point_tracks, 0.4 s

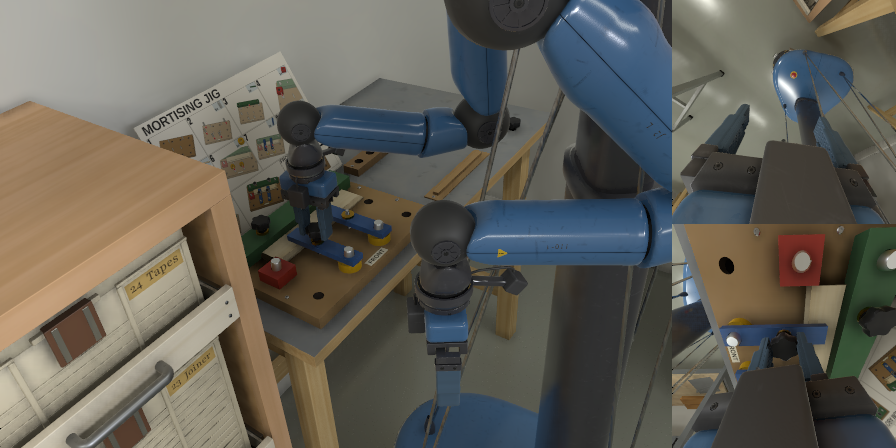R -39 10 1217, 11 81 58, -87 -20 44, 36. L 146 190 863, 11 81 58, 6 -59 81, 94. Base. Camera 1596, -11 -81 -58
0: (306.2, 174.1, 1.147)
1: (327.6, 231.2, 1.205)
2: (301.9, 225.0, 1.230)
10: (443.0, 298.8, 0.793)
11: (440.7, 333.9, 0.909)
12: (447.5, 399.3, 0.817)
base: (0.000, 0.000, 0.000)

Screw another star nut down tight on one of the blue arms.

0: (305.3, 174.4, 1.147)
1: (315.1, 235.7, 1.198)
2: (312.7, 221.3, 1.236)
10: (442.9, 299.2, 0.793)
11: (440.6, 334.2, 0.908)
12: (447.4, 399.7, 0.817)
